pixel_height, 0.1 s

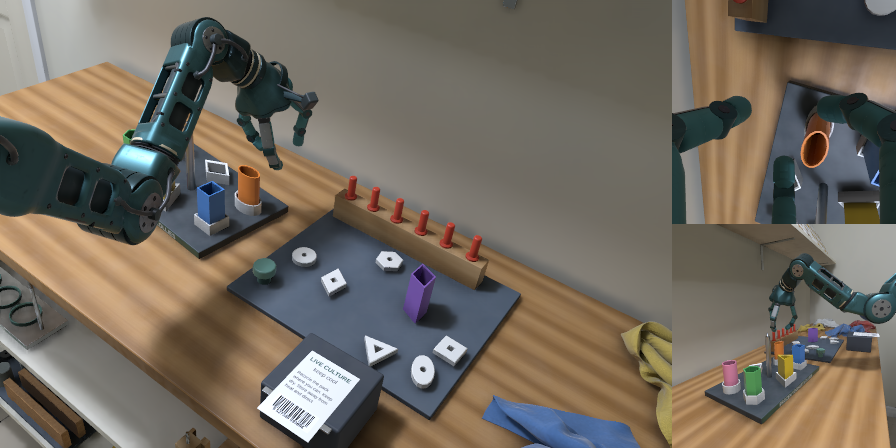R -45 555 925, 24 96 15, -84 29 -47, 57, tips 0 -36 152, 32 18 153, -32 18 153. Base. Camera 711, 6 61 79, 100 -10 0

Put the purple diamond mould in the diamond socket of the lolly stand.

R304166150496513506501t500500500i500500500m500500500 B500500500
